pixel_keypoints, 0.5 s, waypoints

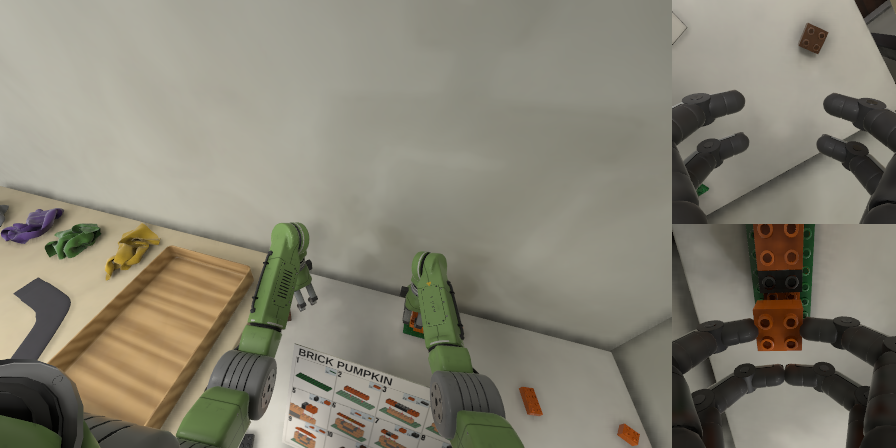R 244 295 858, 1 72 69, -29 66 -69, 26, tips 18 -24 131, 18 18 131, -18 7 127, -18 -7 127. L -112 219 818, 0 73 69, -54 -58 61, 55, tips 18 35 135, 18 -36 135, -18 -35 135, -18 35 135. Base. Camera 1622, 0 -73 -69

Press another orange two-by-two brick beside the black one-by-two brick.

R581611516574633508573646522t500508497i500488494m500499499r500501499 L459569499458589503470620496t500500500i500500500m500501499r500500500 B500500500
